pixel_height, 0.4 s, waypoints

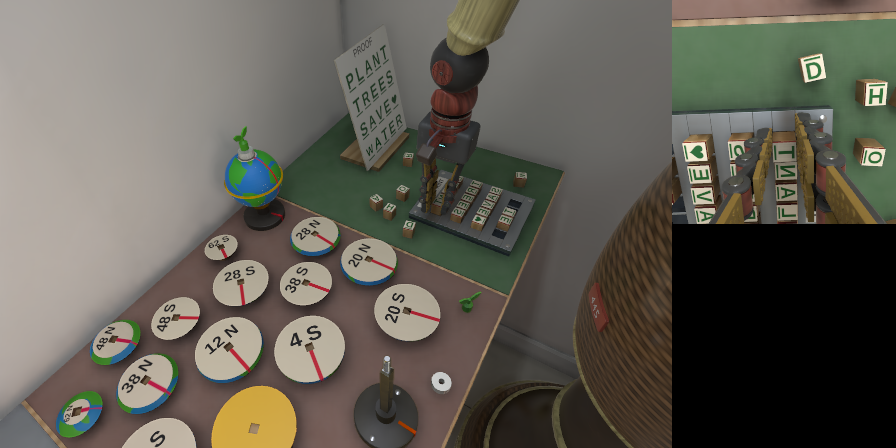R 155 549 572, -1 100 0, -83 -1 55, 21. Base. Camera 602, -6 72 69, 100 8 0

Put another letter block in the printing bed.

R436203046501500500515 B500500500
